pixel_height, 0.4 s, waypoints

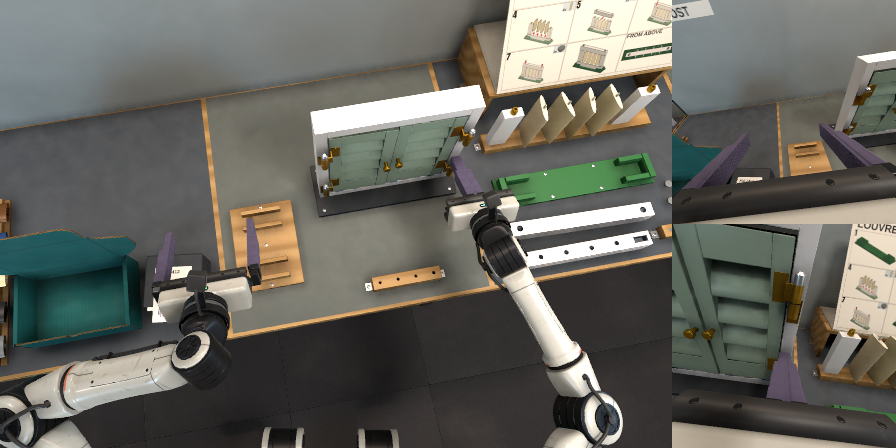R 257 949 435, -16 43 89, 98 0 18, 0. L -216 807 237, -15 54 83, 98 0 18, 128. Camera 1081, 0 95 30, 100 0 0

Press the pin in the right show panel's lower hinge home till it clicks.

R459173156497500499526 L210233273500500500500
